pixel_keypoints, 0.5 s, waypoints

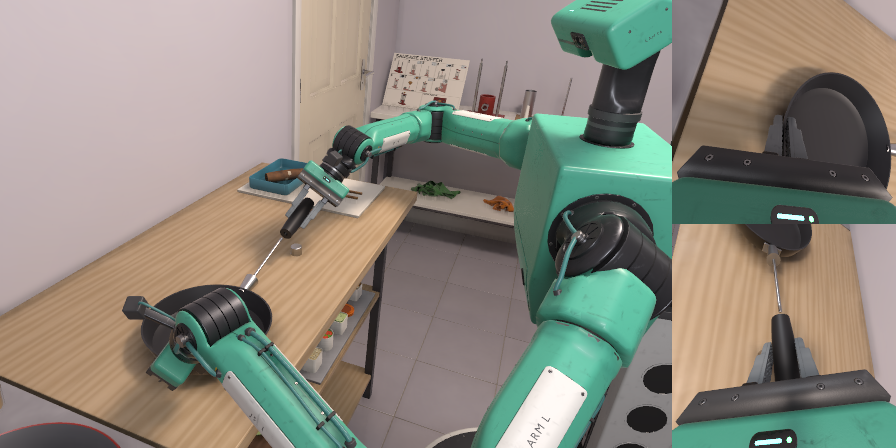R -87 -13 1125, -60 80 -7, -79 -60 -9, 30. L -264 217 790, -52 44 73, 38 -65 66, 6. Base. Camera 588, 5 -89 -45

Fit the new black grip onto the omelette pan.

R477460447447531445439522447 L356673499336696497329712502 B500500500
